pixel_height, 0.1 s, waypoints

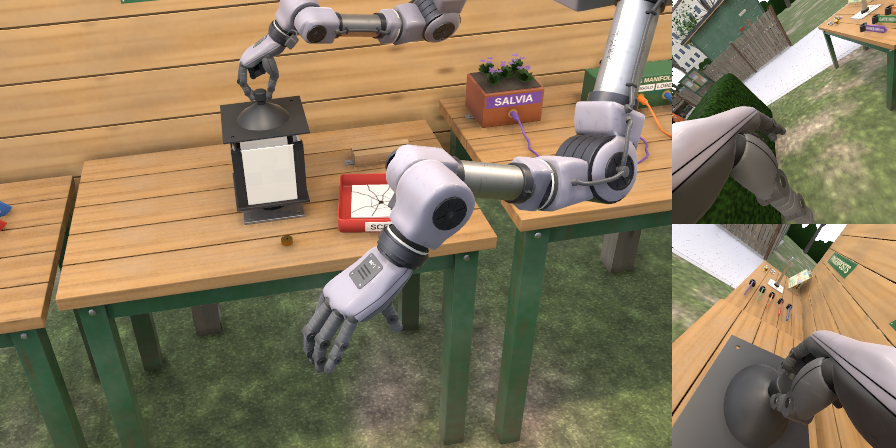R -206 721 1581, 0 100 0, -100 0 9, 21, tips 15 29 124, 22 65 125, 5 64 125, -12 42 56, -28 39 51. L -5 681 724, 0 100 0, 93 0 36, 96, tips 15 12 123, 26 -105 124, 5 -106 125, -16 -106 122, -40 -102 103. Base. Camera 1026, -3 57 82, 100 4 0

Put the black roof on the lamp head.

R259093305500500500486t506540480i498478492m500480490r500500501l500500501 L354336345 B500500500
